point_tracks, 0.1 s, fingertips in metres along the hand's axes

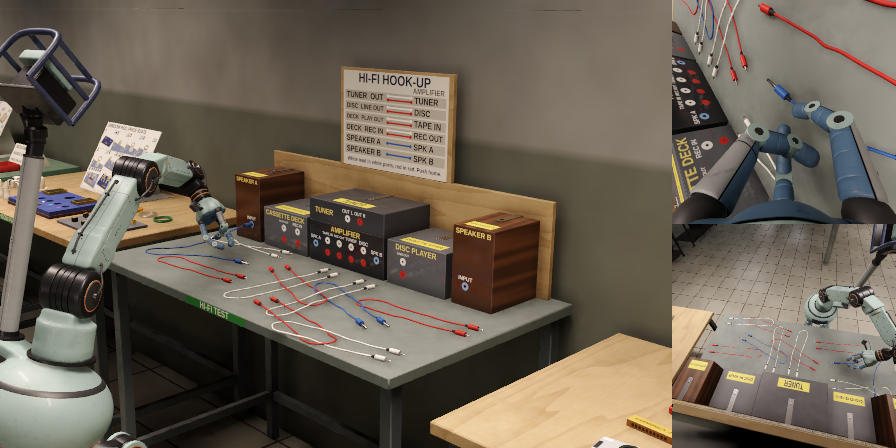R -327 54 2630, 51 81 -30, -51 56 65, 28, tips 0 28 103, 16 10 147, -17 9 146. Base. Camera 745, 0 -97 -24
0: (207.0, 208.8, 2.666)
1: (229.2, 236.4, 2.614)
2: (222.3, 245.3, 2.646)
3 thumb: (0.000, 0.028, 0.103)
4 index: (0.016, 0.010, 0.147)
5 middle: (-0.017, 0.009, 0.146)
base: (0.000, 0.000, 0.000)

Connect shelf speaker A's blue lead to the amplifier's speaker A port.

0: (207.9, 209.6, 2.664)
1: (230.1, 237.3, 2.612)
2: (223.2, 246.2, 2.643)
3 thumb: (0.000, 0.028, 0.102)
4 index: (0.017, 0.010, 0.147)
